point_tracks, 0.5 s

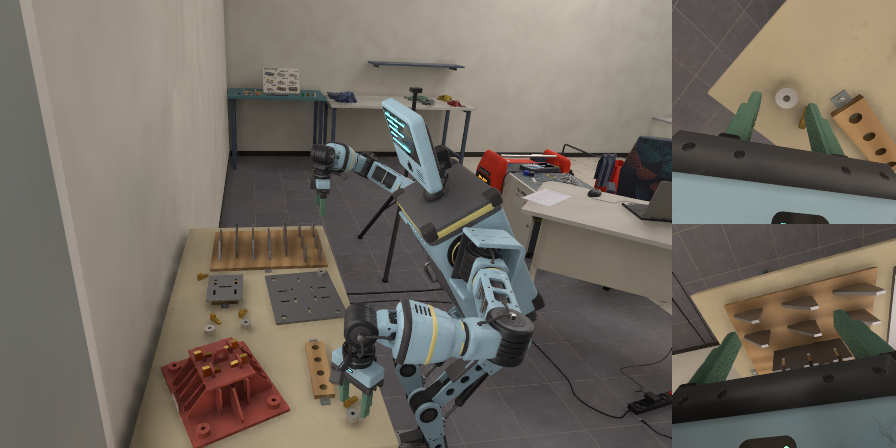R -59 -63 1808, -6 92 39, 16 39 -91, 110. L 41 394 1037, -5 91 40, -70 -32 64, 52. Base. Camera 1677, 5 -92 -40
0: (320.9, 176.5, 1.762)
1: (317.4, 200.5, 1.867)
2: (321.7, 212.8, 1.750)
10: (357.0, 358.7, 0.989)
11: (341.9, 393.3, 1.061)
12: (365.5, 411.7, 1.014)
base: (0.000, 0.000, 0.000)

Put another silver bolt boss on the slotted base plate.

0: (320.9, 176.5, 1.762)
1: (317.4, 200.6, 1.868)
2: (321.7, 212.8, 1.750)
10: (355.9, 363.8, 0.998)
11: (340.7, 398.2, 1.068)
12: (364.3, 416.6, 1.022)
